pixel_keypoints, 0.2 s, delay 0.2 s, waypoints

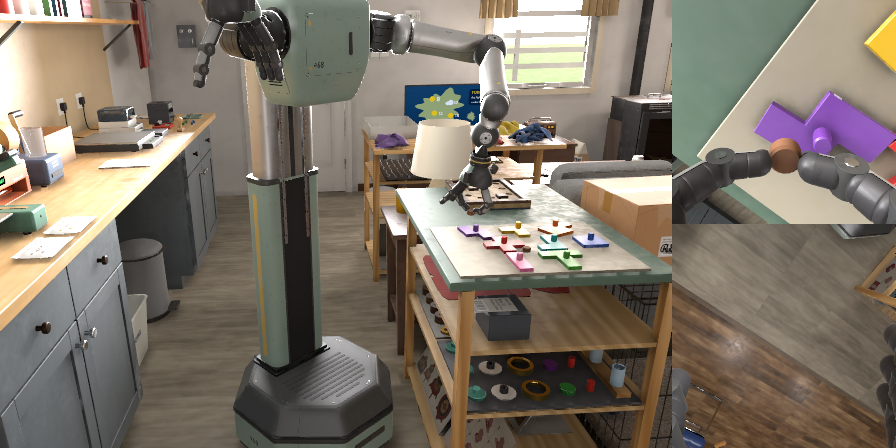R -171 -260 969, 2 94 33, 73 -24 64, 126, tips 0 -75 145, 23 74 147, 0 74 147, -23 74 147. L 397 -37 1639, -6 90 43, 61 37 -69, 15, tips 0 18 129, 23 -92 137, 0 -15 130, -23 -93 137. Base. Camera 1365, -2 -94 -33

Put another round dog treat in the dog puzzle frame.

R396166500365281500435272500 L640409568636464570631461564t500498499i500500500m500503499r500496496 B500500500
